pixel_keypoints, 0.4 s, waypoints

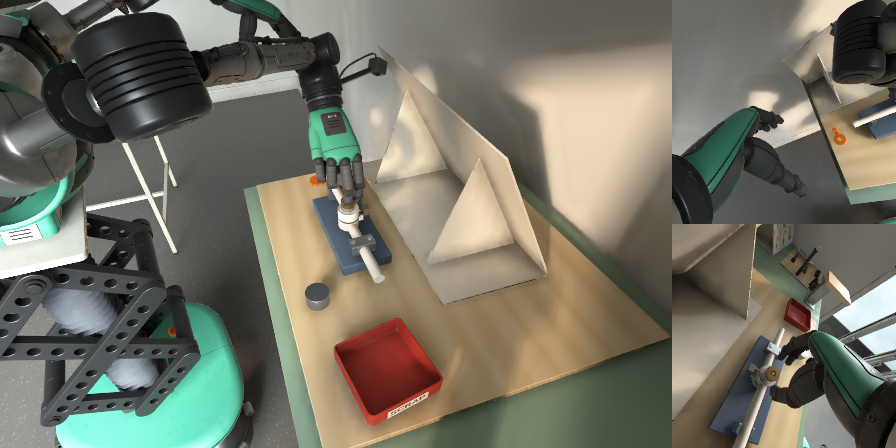R 17 -63 685, 4 74 67, 27 64 -72, 41, tips 15 18 124, 24 74 125, 6 75 126, -10 40 66, -22 39 59. L -127 -309 754, 4 74 67, -89 34 -31, 96, tips 15 12 123, 21 -106 124, 4 -106 125, -13 -107 122, -28 -104 102. Camera 533, -5 -74 -67

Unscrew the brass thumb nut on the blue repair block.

R510366522508448506514465533t502513497i500493499m500492498r500500500l500500500 L423155500
